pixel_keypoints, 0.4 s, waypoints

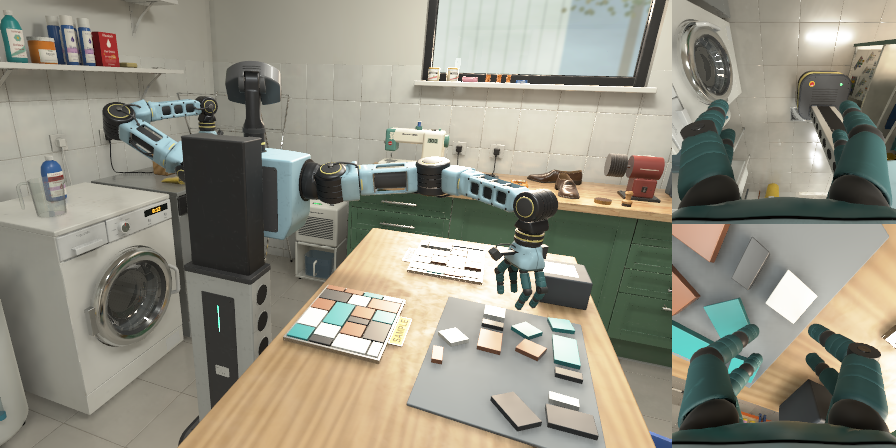R 421 166 984, -3 94 35, -25 -35 90, 50, tips 19 -33 131, 19 33 131, -19 33 131, -19 -33 131. L -478 -218 1595, -4 95 32, 94 14 -32, 112, tips 19 66 131, 19 -66 131, -19 -66 131, -19 66 131. Base. Camera 522, 3 -95 -32

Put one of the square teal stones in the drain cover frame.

R702564432707653427678627434t500501499i500501500m500500500r500500500 L372365499388415499359410499 B500500500
